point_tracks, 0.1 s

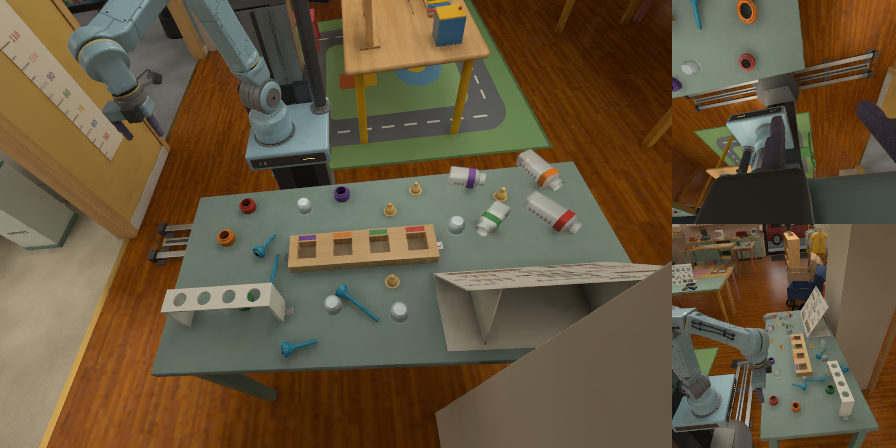R -445 -230 809, 13 55 82, -99 9 10, 72. Base. Camera 806, -13 -55 -82
0: (123.6, 86.8, 0.710)
1: (173.3, 128.0, 0.804)
2: (138.6, 132.3, 0.813)
base: (0.000, 0.000, 0.000)

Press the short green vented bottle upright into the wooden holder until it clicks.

hold
